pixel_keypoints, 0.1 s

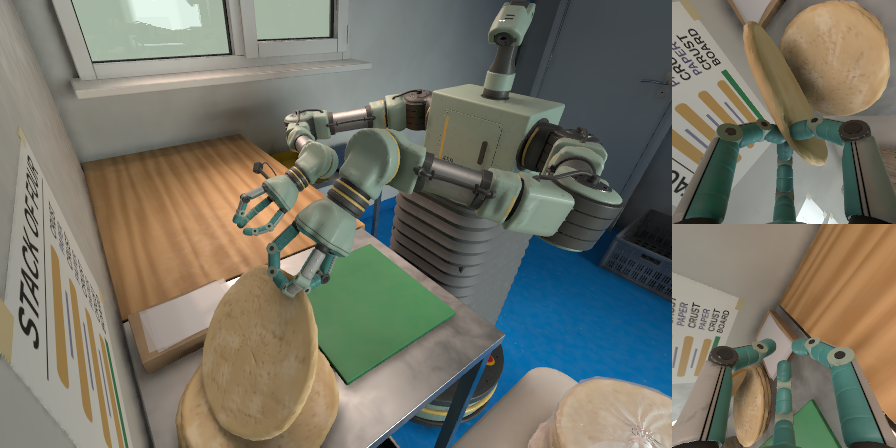R -216 -1 800, -74 65 -17, 36 60 72, 22, tips 0 -19 146, 16 10 147, -16 10 147. L -79 96 502, -59 81 6, 57 37 73, 2, tips 0 16 132, 4 -2 132, -6 -2 132. Base. Camera 583, 3 -83 -55

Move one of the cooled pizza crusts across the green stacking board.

R446449500401489497413507503t500501500i501500500m499500500 L497451460459559483444552474t500484488i479512479m521511480 B500500500
